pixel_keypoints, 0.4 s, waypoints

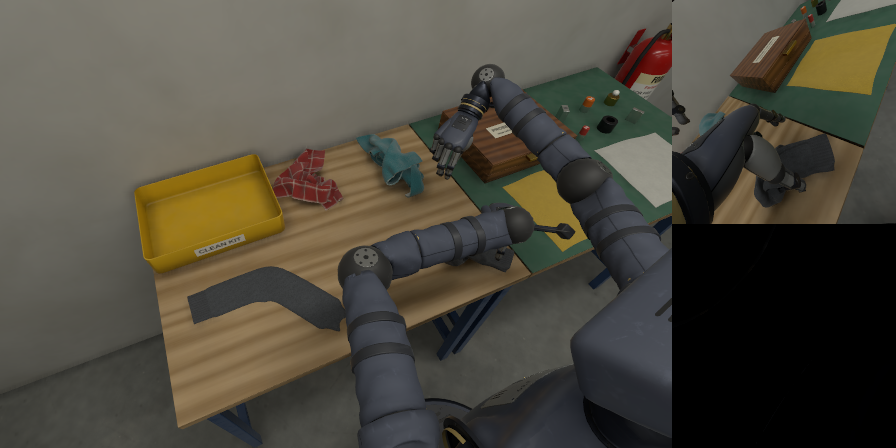R 274 -131 936, -14 74 66, -59 47 -65, 10, tips 15 35 124, 23 59 125, 6 59 125, -10 40 66, -22 39 60. L 404 29 942, 12 57 81, -23 81 -53, 96, tips 15 10 123, 23 -102 125, 6 -104 126, -10 -40 66, -21 -39 60. Base. Camera 875, -1 -59 -81

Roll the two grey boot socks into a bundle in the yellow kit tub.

R627354500611417497608422502t500500500i500500500m500500500r499500500l500499500 L661502569651566566652514558t500500500i501498499m500500500r500500500l500500500 B500500500
